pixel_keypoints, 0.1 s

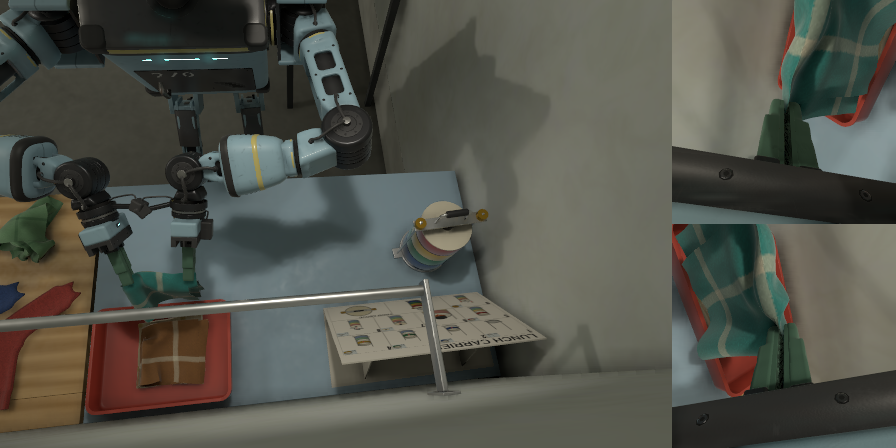R -413 107 845, 26 92 28, 14 25 -96, 3. L -297 100 862, -8 97 25, -15 -26 95, 3. Base. Camera 1106, 10 -36 -93

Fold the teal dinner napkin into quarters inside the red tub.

R270520506293603489289608488 L355512506354597493352604485
